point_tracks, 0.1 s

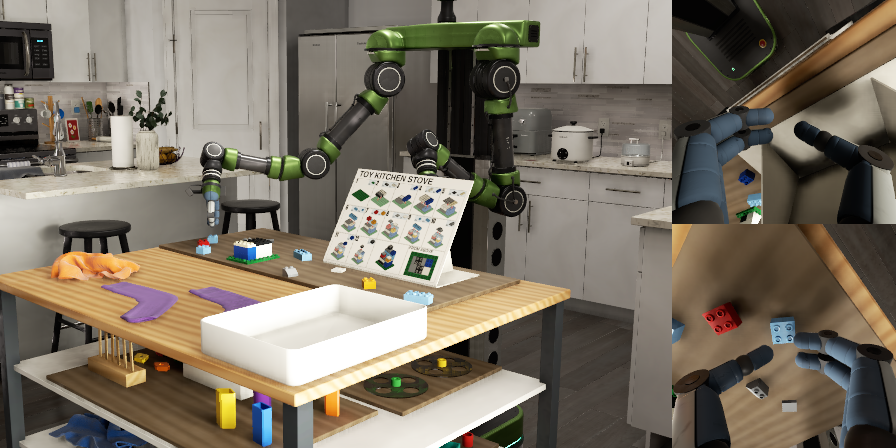R -405 7 2655, 0 98 18, -8 -18 98, 20, tips 0 -19 129, 12 18 131, -12 18 131. L 268 -4 2395, 0 98 18, 11 18 -98, 20, tips 0 19 129, 12 -18 131, -12 -18 131. Base. Camera 1410, 0 -98 -18
0: (210.5, 188.9, 2.634)
1: (211.1, 226.3, 2.636)
2: (212.0, 224.1, 2.675)
3: (0.000, -0.019, 0.129)
4: (0.012, 0.018, 0.131)
5: (-0.012, 0.018, 0.131)
10: (426.4, 181.2, 2.374)
11: (426.9, 222.7, 2.376)
12: (424.0, 220.3, 2.415)
13: (0.000, 0.019, 0.129)
14: (0.012, -0.018, 0.131)
15: (-0.012, -0.018, 0.131)
base: (0.000, 0.000, 0.000)

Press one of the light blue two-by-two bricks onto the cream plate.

0: (211.1, 196.2, 2.639)
1: (211.5, 233.5, 2.641)
2: (212.4, 231.2, 2.680)
3: (0.000, -0.019, 0.130)
14: (0.012, -0.019, 0.131)
